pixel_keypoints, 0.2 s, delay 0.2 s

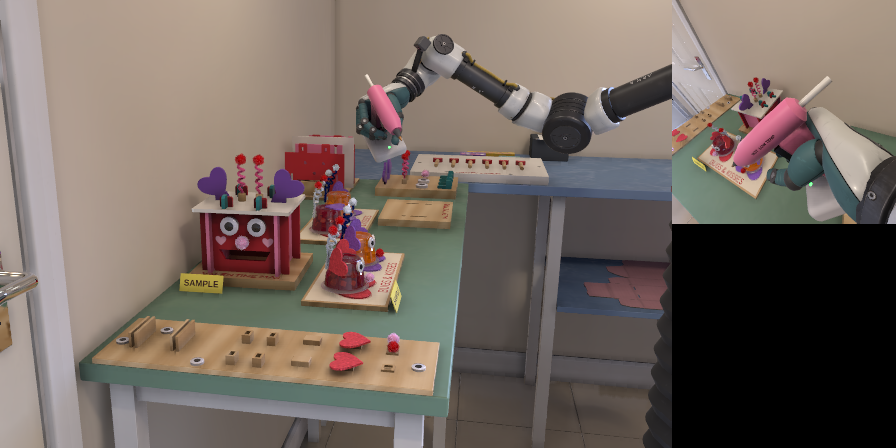R 79 -169 1422, -4 89 -45, -100 -3 2, 13, tips 15 9 124, 20 38 113, 5 36 103, -8 23 74, -17 29 92. Base. Camera 434, 0 -96 -27

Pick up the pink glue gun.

R526268484534353508514352506i500501501r500500495l504499498 B500500500
